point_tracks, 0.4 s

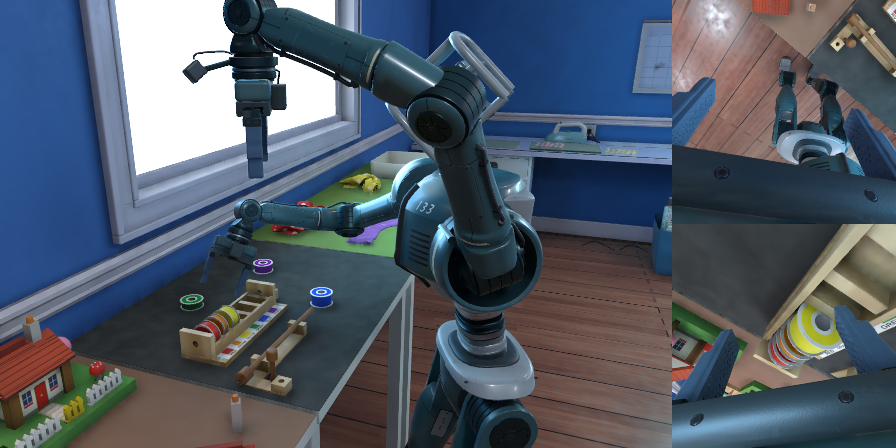R -298 160 1419, -30 93 -20, 86 35 36, 82. L -117 -95 826, 1 95 31, -7 -31 95, 110. Base. Camera 694, -1 -95 -31
0: (235.6, 241.1, 1.443)
1: (201.3, 278.4, 1.401)
2: (238.4, 290.7, 1.438)
10: (253.5, 78.2, 0.789)
11: (260.4, 152.4, 0.888)
12: (254.5, 169.5, 0.764)
base: (0.000, 0.000, 0.000)

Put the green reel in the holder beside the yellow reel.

0: (236.5, 236.7, 1.479)
1: (204.9, 273.5, 1.426)
2: (228.2, 280.7, 1.514)
